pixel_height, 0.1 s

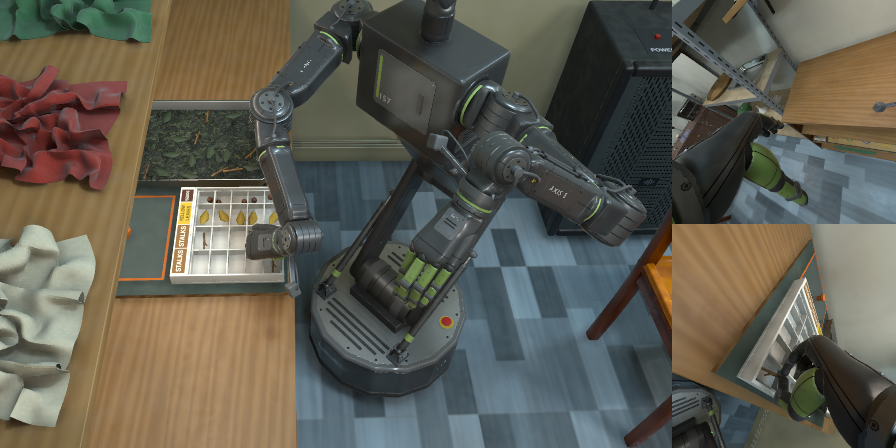R -91 1184 899, 17 83 52, -99 14 9, 0, tips 18 37 106, 20 53 108, 6 44 67, -10 41 60, -22 41 54. L 182 846 616, 0 100 0, 72 0 69, 96, tips 15 12 123, 21 -106 124, 4 -106 125, -13 -107 122, -28 -104 102. Base. Camera 1231, 4 77 64, 100 -5 0

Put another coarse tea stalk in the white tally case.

R271255039500500500500t500502499i500497498m500500500r500500500l500500500 L424271384500500500500 B500500500
